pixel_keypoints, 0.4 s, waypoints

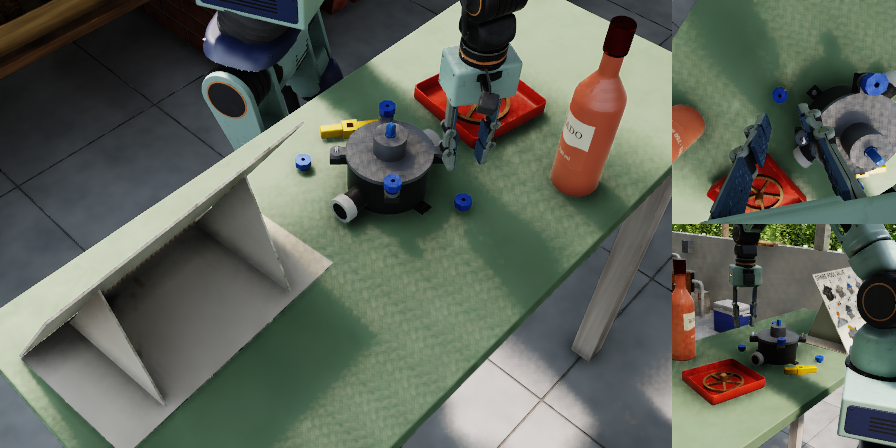R 195 -108 1235, 0 65 76, -97 19 -17, 39. Camera 992, 0 -64 -77

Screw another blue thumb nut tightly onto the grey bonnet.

R640339523641410528620442514
